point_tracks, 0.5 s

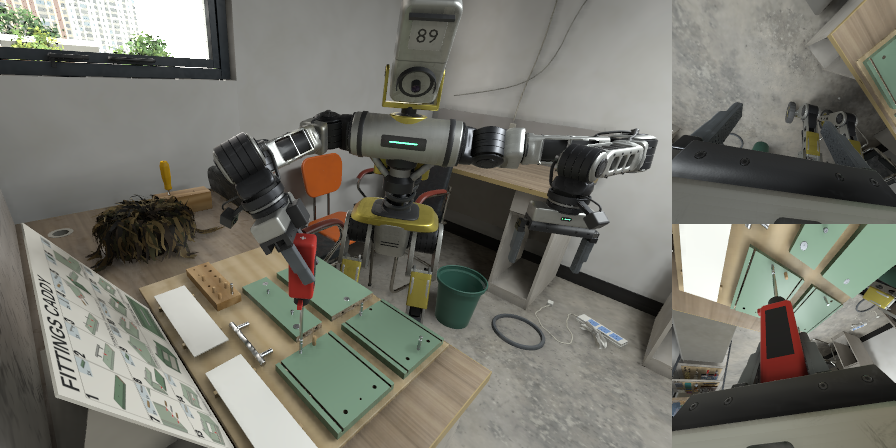R -46 74 563, 45 82 36, 6 -42 90, 42. L 434 77 695, -6 90 43, -97 -16 19, 110. Base. Camera 533, 6 -90 -43
0: (270.5, 207.8, 0.521)
1: (305.1, 277.3, 0.535)
2: (309.9, 257.4, 0.591)
10: (563.1, 207.0, 0.644)
11: (509.4, 254.5, 0.708)
12: (577.3, 265.7, 0.682)
base: (0.000, 0.000, 0.000)

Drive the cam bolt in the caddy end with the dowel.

0: (270.4, 212.0, 0.523)
1: (305.2, 279.2, 0.543)
2: (309.4, 262.1, 0.590)
10: (563.1, 207.2, 0.643)
11: (509.4, 254.7, 0.707)
12: (577.3, 265.8, 0.682)
